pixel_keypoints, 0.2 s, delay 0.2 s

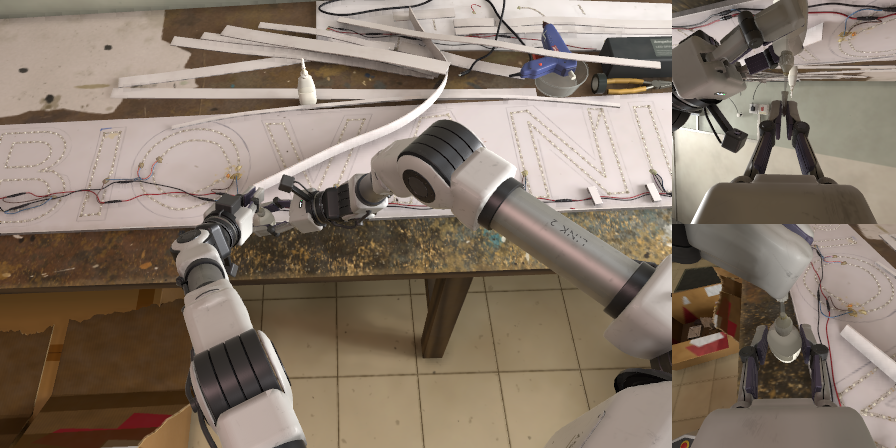R -149 -9 1140, -86 15 48, 11 -87 48, 40. L -155 -54 1058, 29 -48 83, -95 -21 21, 5. Camera 1067, -5 -49 -87

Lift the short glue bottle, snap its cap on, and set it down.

R476477500424508502429476498 L391506508414458506423461507
